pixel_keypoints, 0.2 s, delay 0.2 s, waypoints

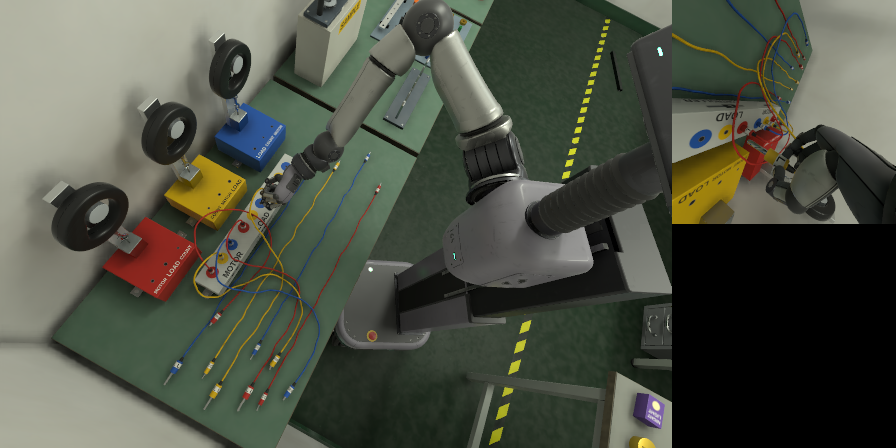R -181 -76 788, -90 0 45, -13 95 -28, 3, tips 15 29 89, 15 51 91, 5 38 53, -8 36 47. Base. Camera 891, 17 -35 -92

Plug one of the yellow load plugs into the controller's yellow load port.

R454457499410454481408463481t501507497i501492496m500500500r500499501 B500500500
